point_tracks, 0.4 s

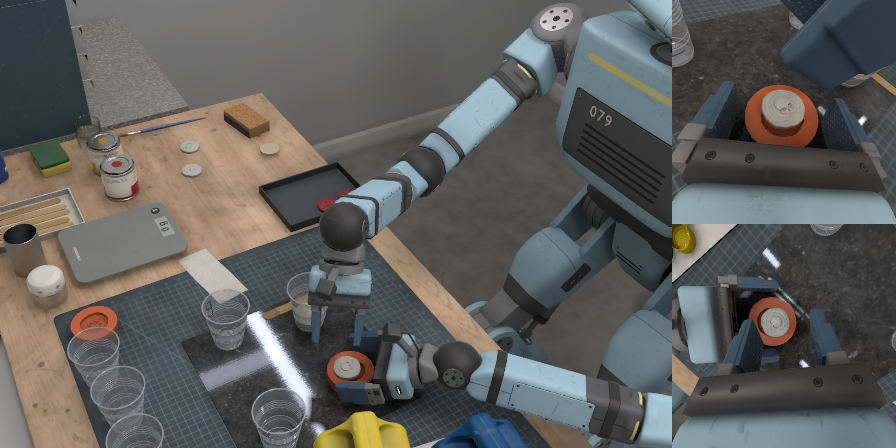R 1 174 1155, -7 99 14, -100 -7 2, 54. L 27 234 1192, -94 7 34, 22 -63 75, 94. Camera 987, 3 -76 -65
0: (340.8, 258.7, 1.138)
1: (358.9, 334.4, 1.154)
2: (312.5, 330.9, 1.156)
10: (422.8, 365.1, 1.152)
11: (358.0, 339.7, 1.235)
12: (343.8, 393.5, 1.150)

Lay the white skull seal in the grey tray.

0: (348.8, 280.9, 1.150)
1: (366.6, 355.6, 1.166)
2: (320.7, 352.1, 1.168)
10: (422.8, 365.1, 1.152)
11: (356.8, 344.4, 1.227)
12: (345.3, 388.2, 1.158)
